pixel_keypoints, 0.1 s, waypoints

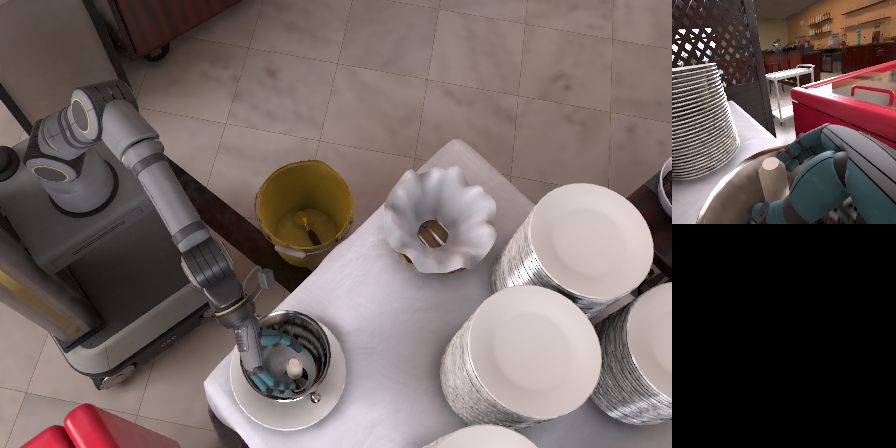R -71 228 1034, 75 40 53, -21 90 -39, 46, tips 13 10 104, 18 69 105, 4 69 105. Camera 1949, 3 -39 -92

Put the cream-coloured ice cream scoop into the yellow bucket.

R393675499459685497450735502t500507500i500493500m500493500
